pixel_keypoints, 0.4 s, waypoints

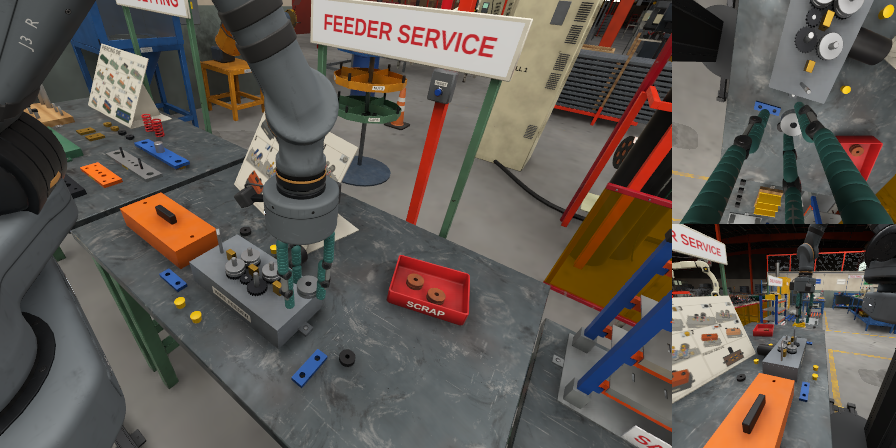R -56 109 537, -5 80 60, -38 -57 72, 46. Base. Camera 1385, 7 -80 -60

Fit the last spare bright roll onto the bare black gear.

R416478579425576579419545560 B500500500
